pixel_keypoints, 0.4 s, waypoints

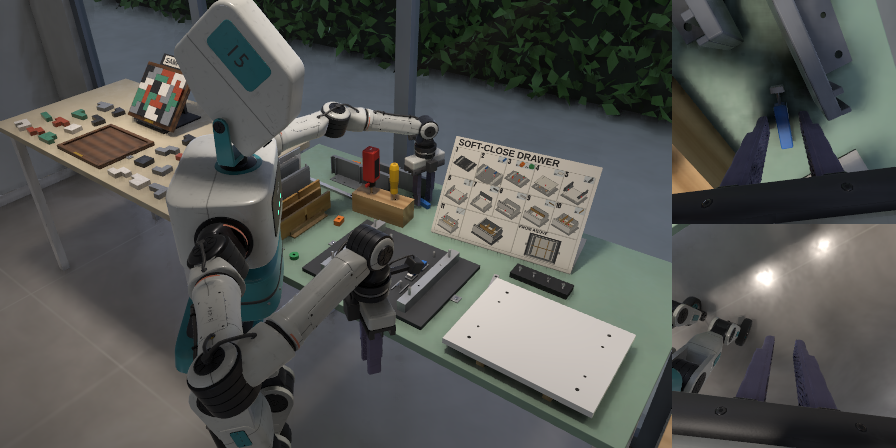R 65 252 1081, 4 83 56, 26 53 -81, 25. L 287 -82 1933, 4 83 56, 85 -32 42, 38. Base. Camera 1027, -4 -83 -56

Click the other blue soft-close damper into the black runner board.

R533629500 L587414500588460496583463504 B500500500
